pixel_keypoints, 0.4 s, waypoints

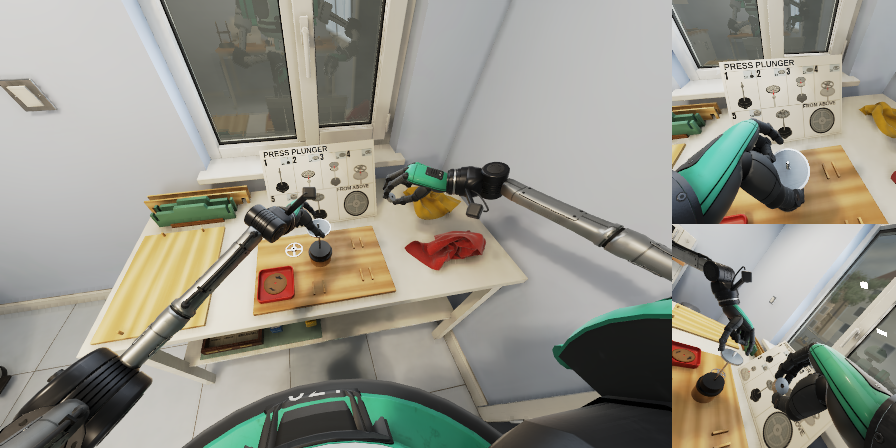R 150 -73 599, -53 38 76, -75 -62 -21, 17, tips 15 30 124, 24 62 125, 7 62 125, -10 43 56, -22 42 51. L -56 -4 647, 54 41 74, 32 71 -63, 50, tips 15 -2 124, 15 -90 124, 6 -43 74, -10 -40 66, -21 -39 60. Base. Head -9 47. Camera 1435, 0 -67 -74

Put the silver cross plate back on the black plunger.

R593421500558462497552454502t501512497i499495499m500495498r500500500l500500500 L443454474474498490472480465t501481482i502519484m500500500r500500499l500499500 B500500500 E504498
